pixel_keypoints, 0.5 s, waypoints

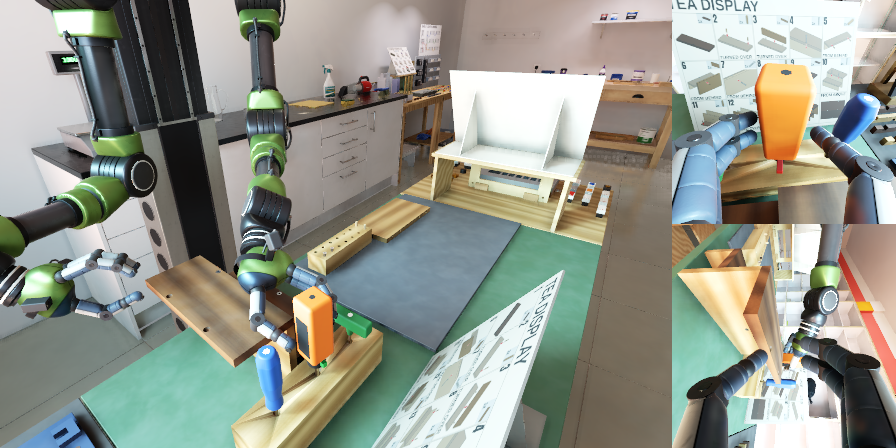R -346 100 592, 96 -6 27, 5 -93 -38, 35, tips 0 -27 145, 12 26 146, -12 26 147. L -41 149 514, 62 67 -41, -75 36 -56, 58, tips 0 38 145, 12 -37 147, -12 -37 147. Base. Camera 534, -1 -89 -46

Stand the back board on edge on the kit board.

R285507521357557516365510528t500500500i500500500m500501500 L429496604439598592499544675t500536500i500466500m500466500 B500500500
